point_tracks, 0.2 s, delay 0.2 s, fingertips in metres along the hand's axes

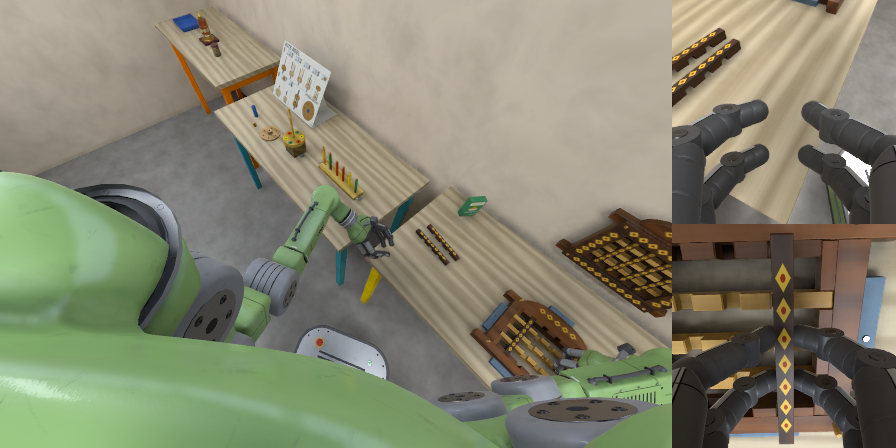R 635 400 667, 3 48 88, 64 67 -39, 6, tips 19 -10 145, 18 12 146, -18 11 146, -18 -11 146. L 158 80 794, 74 59 32, -43 79 -44, 23, tips 18 20 147, 18 -19 146, -18 -19 146, -18 19 147. Base. Camera 836, 0 -49 -87
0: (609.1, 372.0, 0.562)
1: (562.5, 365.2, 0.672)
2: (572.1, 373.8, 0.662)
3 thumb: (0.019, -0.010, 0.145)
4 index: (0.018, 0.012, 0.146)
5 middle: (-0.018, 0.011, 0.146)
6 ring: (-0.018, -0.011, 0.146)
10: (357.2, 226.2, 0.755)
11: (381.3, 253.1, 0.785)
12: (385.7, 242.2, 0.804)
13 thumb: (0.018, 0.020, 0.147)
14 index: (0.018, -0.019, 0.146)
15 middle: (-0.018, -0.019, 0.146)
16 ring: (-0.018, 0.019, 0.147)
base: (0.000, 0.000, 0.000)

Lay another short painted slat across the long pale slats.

0: (608.1, 372.5, 0.563)
1: (563.3, 366.7, 0.672)
2: (570.7, 373.3, 0.665)
3 thumb: (0.019, 0.016, 0.129)
4 index: (0.018, -0.027, 0.119)
5 middle: (-0.018, -0.030, 0.118)
6 ring: (-0.018, 0.030, 0.117)
10: (357.2, 226.1, 0.756)
11: (381.2, 253.1, 0.785)
12: (385.7, 242.2, 0.804)
13 thumb: (0.018, 0.019, 0.147)
14 index: (0.018, -0.018, 0.146)
15 middle: (-0.018, -0.018, 0.146)
